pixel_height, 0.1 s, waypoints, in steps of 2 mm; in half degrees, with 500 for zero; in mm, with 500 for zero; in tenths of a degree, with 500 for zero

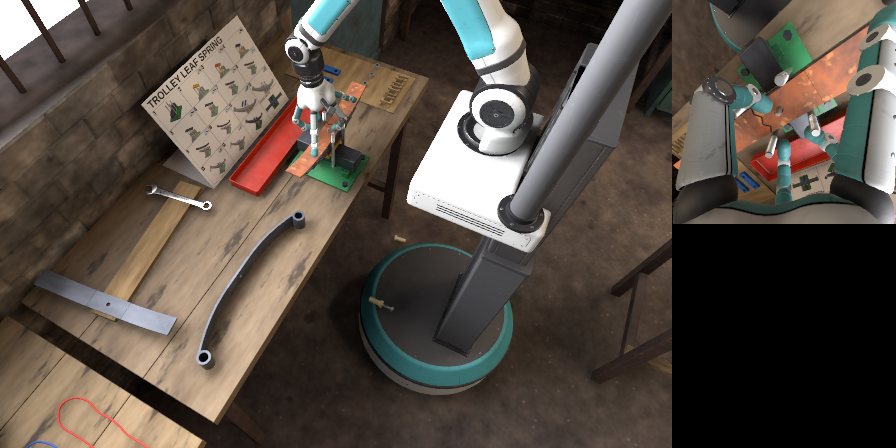R -36 923 899, 17 98 -9, -87 19 46, 52, tips 0 -34 136, 110 -36 131, 20 27 135, -20 27 135, -113 -37 129. Base. Camera 1923, 0 85 53, 100 0 0

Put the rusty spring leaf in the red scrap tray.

R325130492500499500501t500500500i502499498m500500500r500500500l500500500 B500500500
